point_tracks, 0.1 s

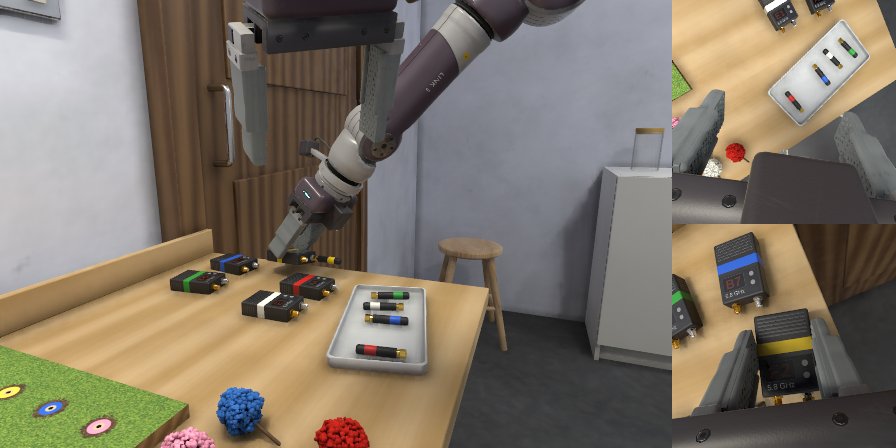R -72 35 696, -55 72 42, 57 -3 82, 44. L -16 -74 356, -6 78 62, 89 -24 38, 94. Camera 228, -1 -98 -22
0: (330.8, 187.9, 0.646)
1: (275.6, 246.6, 0.670)
2: (302.2, 243.6, 0.723)
10: (321.2, -38.9, 0.282)
11: (376.0, 121.1, 0.378)
12: (247.7, 143.7, 0.334)

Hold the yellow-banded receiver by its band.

0: (331.8, 175.3, 0.643)
1: (277.1, 234.2, 0.668)
2: (302.1, 236.5, 0.709)
10: (320.9, -38.6, 0.282)
11: (375.9, 121.3, 0.378)
12: (247.6, 144.0, 0.334)
